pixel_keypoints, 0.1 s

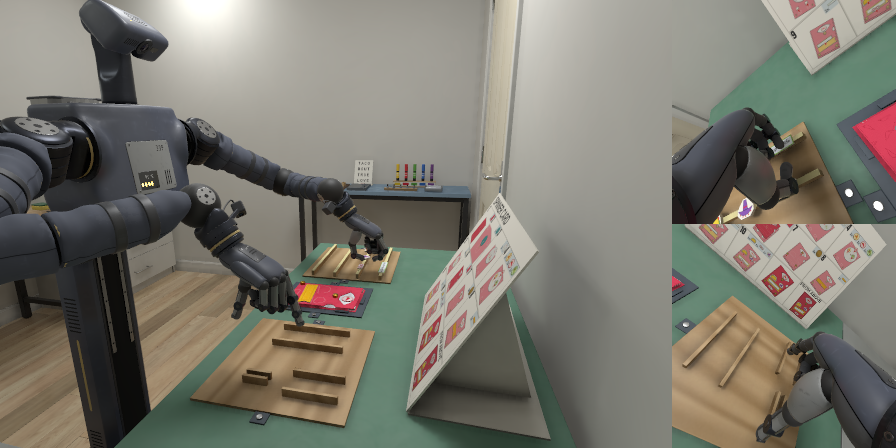R -118 160 682, 2 97 24, 97 4 -24, 72, tips 15 -12 123, 15 105 124, 6 44 74, -10 40 66, -21 39 60. L 90 105 1091, 3 97 24, -97 -2 23, 10, tips 17 -29 107, 18 -65 108, 7 -43 74, -10 -40 66, -21 -39 60. Camera 412, -2 -97 -24

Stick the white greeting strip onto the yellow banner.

R427538500t500500500i500500500m501499500r500500500l500500500 L540493521536555519544555521t500500500i500500499m500500499r500500500l500500500
